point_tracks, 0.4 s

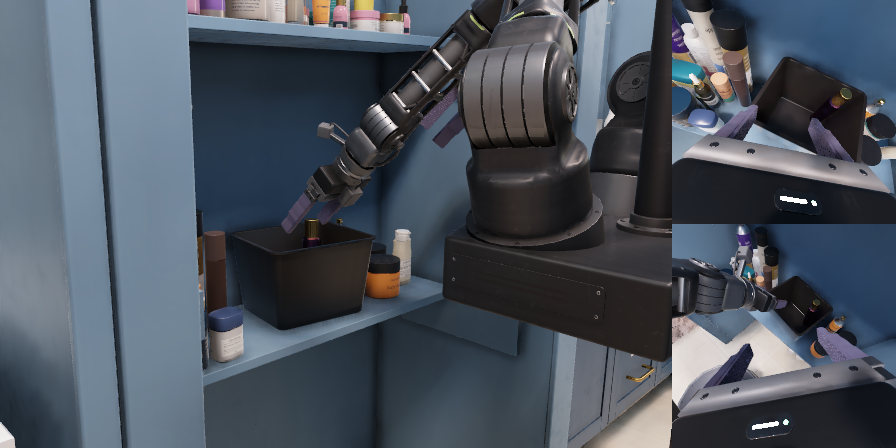R 185 -177 1205, -65 71 26, -9 -41 91, 110. L -56 -7 1232, -53 60 60, 65 -17 74, 88. Camera 476, 1 -98 -21
0: (478.0, 80.3, 1.174)
1: (441.3, 139.4, 1.146)
2: (425.4, 120.1, 1.264)
10: (339.0, 179.6, 1.160)
11: (324.3, 215.0, 1.272)
12: (286.1, 224.2, 1.191)

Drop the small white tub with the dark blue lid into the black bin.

0: (478.2, 80.1, 1.173)
1: (441.4, 139.3, 1.145)
2: (425.6, 119.8, 1.263)
10: (328.6, 191.6, 1.093)
11: (302.0, 233.0, 1.190)
12: (274.7, 246.3, 1.092)
